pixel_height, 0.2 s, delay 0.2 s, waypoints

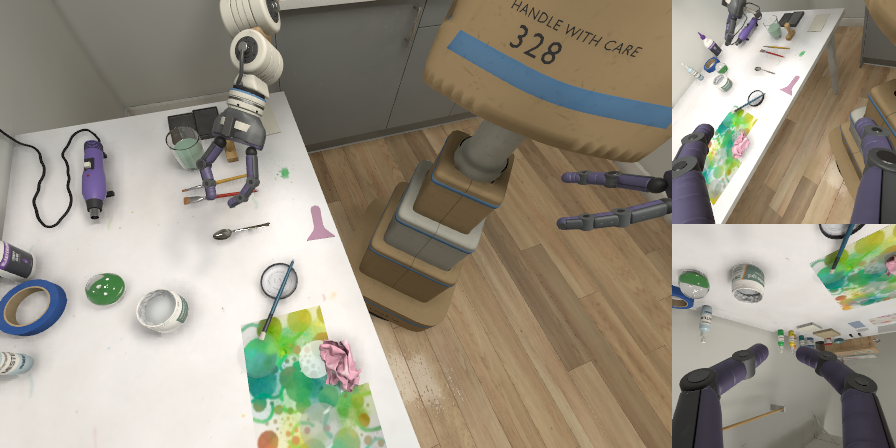R -157 478 291, -25 60 -76, 93 -7 -35, 25, tips 0 -23 146, 0 19 146. L 364 342 232, -74 60 29, 57 34 75, 126, tips 0 75 146, 0 -74 147. Camera 718, 8 89 46, 100 -9 0

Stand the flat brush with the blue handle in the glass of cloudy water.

R237216195479557427500t500502500i500502501 L571196377500500500500
